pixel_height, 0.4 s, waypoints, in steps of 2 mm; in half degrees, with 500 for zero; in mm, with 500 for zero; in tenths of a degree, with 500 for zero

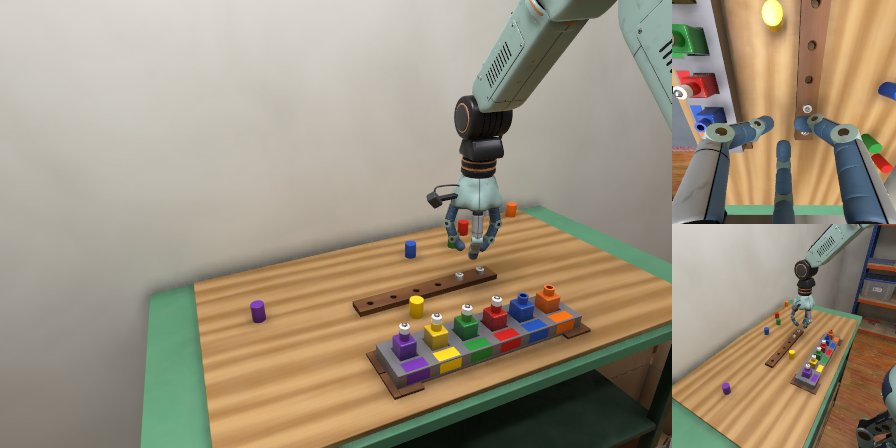R 241 402 735, 0 100 0, 17 0 98, 27, tips 0 -22 146, 19 11 146, -19 10 146. Base. Camera 1376, -3 42 91, 100 6 0

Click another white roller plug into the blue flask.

R463262458501500500499t500501500i500500500m500500500 B500500500
